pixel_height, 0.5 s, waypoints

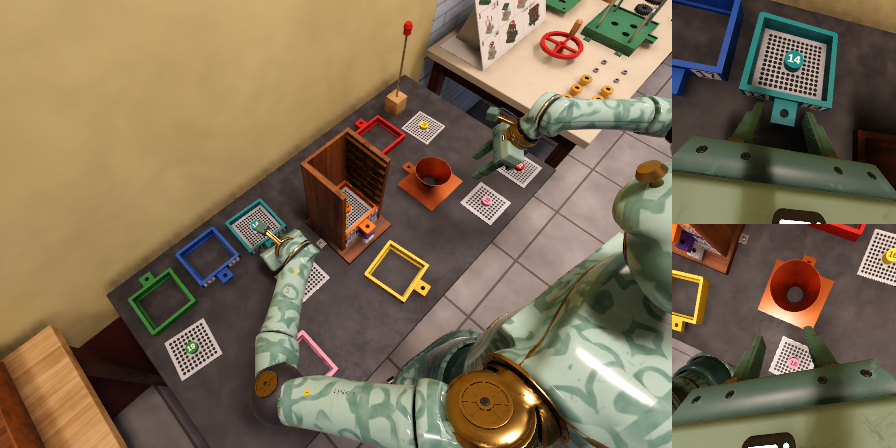R 358 737 563, -41 91 7, 19 1 98, 54. L -179 875 402, -43 77 48, 75 1 66, 54. Base. Camera 895, -1 88 47, 100 1 0

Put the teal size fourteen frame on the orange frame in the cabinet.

R477164158500500500500 L274245016499499499462 B500500500
